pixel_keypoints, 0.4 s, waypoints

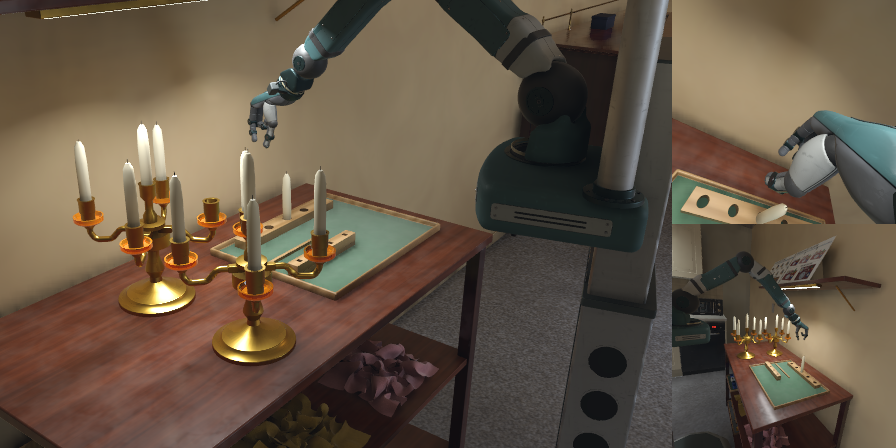R -176 -198 1686, -17 92 34, -66 -36 66, 17, tips 15 25 124, 15 69 126, 7 43 74. Base. Camera 1503, 2 -92 -40

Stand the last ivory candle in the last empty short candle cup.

R449342546453416550445411547t500501500i500500499m500500499 B500500500
